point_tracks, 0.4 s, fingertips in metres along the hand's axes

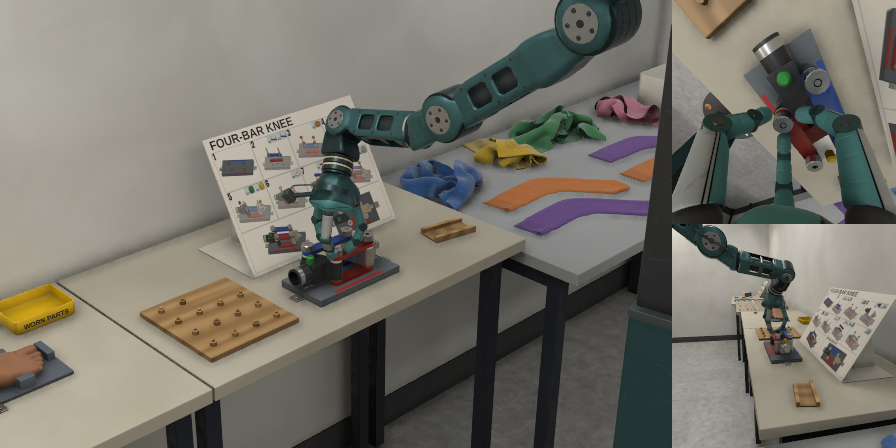R -1 46 2153, 1 91 43, 32 -40 86, 33, tips 0 -25 152, 21 12 152, -21 12 152. Base. Camera 1052, -1 -91 -42
0: (334.1, 190.8, 2.102)
1: (330.2, 252.0, 2.131)
2: (338.8, 240.8, 2.176)
3 thumb: (0.000, -0.025, 0.152)
4 index: (0.021, 0.012, 0.152)
5 middle: (-0.021, 0.012, 0.152)
base: (0.000, 0.000, 0.000)

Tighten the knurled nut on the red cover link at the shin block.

0: (334.1, 190.5, 2.105)
1: (330.9, 250.7, 2.137)
2: (338.3, 241.3, 2.175)
3 thumb: (0.000, -0.021, 0.152)
4 index: (0.018, 0.010, 0.152)
5 middle: (-0.017, 0.010, 0.152)
